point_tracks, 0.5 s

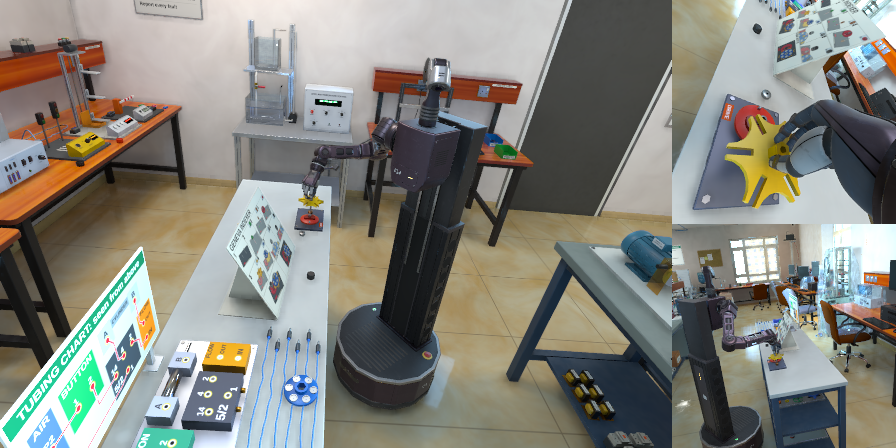R -107 -122 1699, -9 85 51, -44 42 -79, 13, tips 12 28 105, 19 54 105, 2 53 103, -8 34 56, -18 33 51. Base. Camera 868, 9 -86 -51
0: (312.7, 171.1, 1.638)
1: (312.8, 194.5, 1.712)
2: (309.2, 197.2, 1.686)
3: (0.012, 0.028, 0.105)
4: (0.019, 0.054, 0.105)
5: (0.002, 0.053, 0.103)
6: (-0.008, 0.034, 0.056)
7: (-0.018, 0.033, 0.051)
base: (0.000, 0.000, 0.000)

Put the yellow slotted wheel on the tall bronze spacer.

0: (311.4, 172.3, 1.639)
1: (312.0, 196.4, 1.708)
2: (309.5, 198.0, 1.692)
3: (0.012, 0.038, 0.102)
4: (0.018, 0.049, 0.104)
5: (0.003, 0.048, 0.101)
